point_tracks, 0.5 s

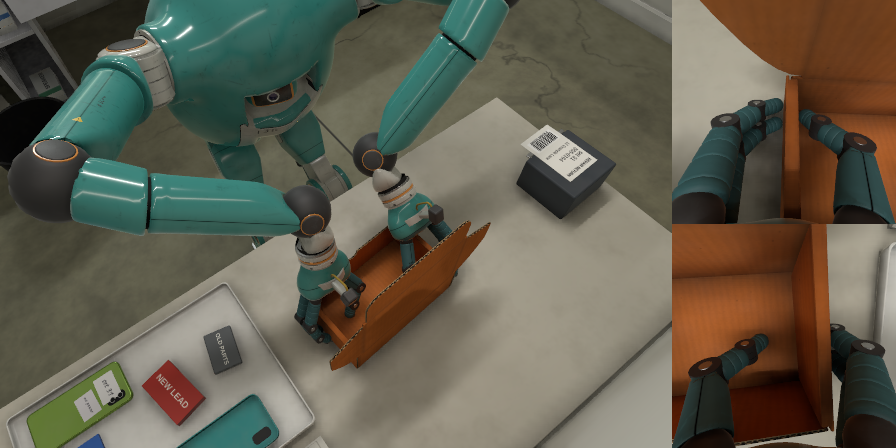R 2 160 803, 19 76 62, -79 50 -37, 41, tips 0 -26 144, 12 33 147, -12 33 146. L 185 81 829, 52 82 23, -77 57 -30, 16, tips 0 24 145, 12 -9 147, -12 -9 147. Base. Camera 794, -5 -51 -86
0: (321.5, 268.8, 0.728)
1: (350.5, 308.6, 0.814)
2: (321.8, 329.5, 0.792)
3: (0.000, -0.026, 0.144)
4: (0.012, 0.033, 0.147)
5: (-0.012, 0.033, 0.146)
10: (408.4, 212.4, 0.801)
11: (434.8, 276.1, 0.824)
12: (449.5, 263.4, 0.834)
13: (0.000, 0.024, 0.145)
14: (0.012, -0.009, 0.147)
15: (-0.012, -0.009, 0.147)
base: (0.000, 0.000, 0.000)

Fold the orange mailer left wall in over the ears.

0: (322.3, 270.8, 0.734)
1: (350.6, 309.9, 0.821)
2: (321.0, 331.3, 0.797)
3: (0.000, -0.031, 0.145)
4: (0.012, 0.031, 0.146)
5: (-0.012, 0.030, 0.147)
10: (408.8, 212.9, 0.801)
11: (431.9, 279.4, 0.822)
12: (453.1, 261.1, 0.837)
13: (0.000, 0.025, 0.146)
14: (0.012, -0.025, 0.147)
15: (-0.012, -0.025, 0.147)
